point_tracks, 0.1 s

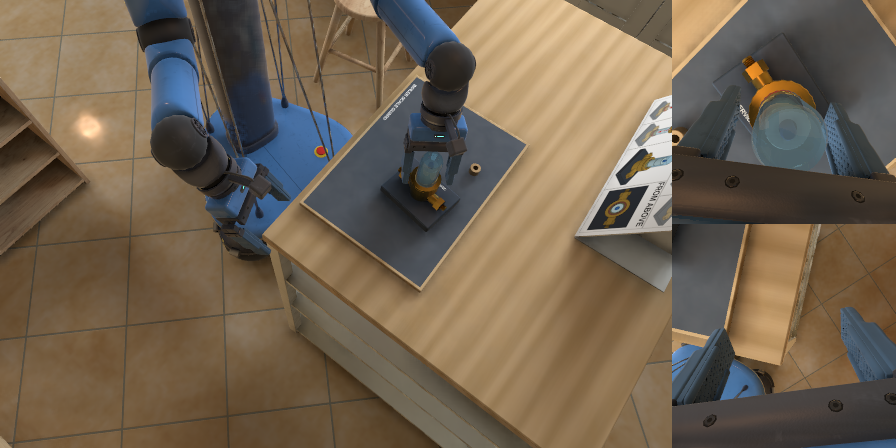R -110 -4 879, 48 48 73, -29 87 -39, 94. L 172 -92 974, -4 70 71, -100 -3 -2, 73. Base. Camera 956, 2 -40 -92
0: (225.3, 182.1, 0.791)
1: (281.0, 191.9, 0.901)
2: (258.5, 250.4, 0.857)
10: (437.7, 120.7, 0.889)
11: (402.0, 173.3, 0.974)
12: (450.9, 175.0, 0.975)
base: (0.000, 0.000, 0.000)

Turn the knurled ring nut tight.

0: (225.2, 182.1, 0.791)
1: (280.9, 191.8, 0.901)
2: (258.4, 250.4, 0.857)
10: (438.1, 127.8, 0.882)
11: (401.5, 174.1, 0.977)
12: (450.2, 175.0, 0.980)
